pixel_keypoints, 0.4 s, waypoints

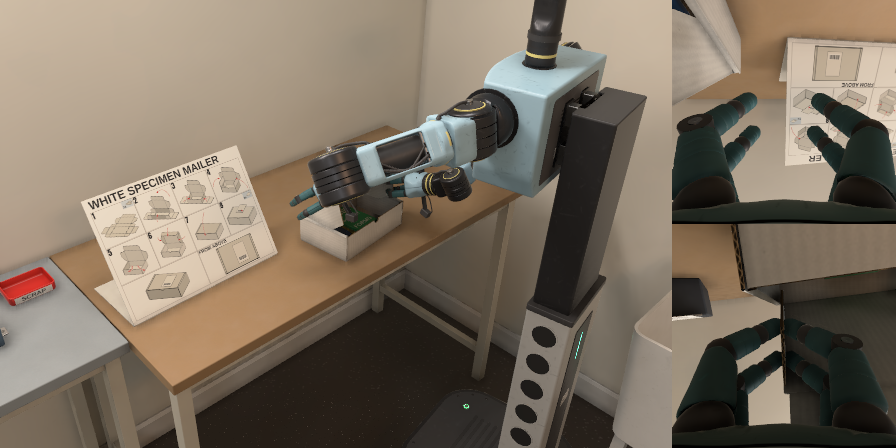R 147 -110 1811, -70 -4 71, -69 28 -67, 0, tips 19 -7 128, 19 5 127, -19 6 128, -19 -6 128. L -70 -47 1600, -61 33 72, -62 36 -70, 49, tips 19 33 131, 19 -33 131, -19 -33 131, -19 32 131. Base. Camera 991, 1 -85 -53

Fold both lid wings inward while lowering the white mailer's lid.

R586438500554438500550441500t500518490i500474482m500471479r500529479 L494395495464453490484438494t500503500i500497500m500497500r500503500 B500500500
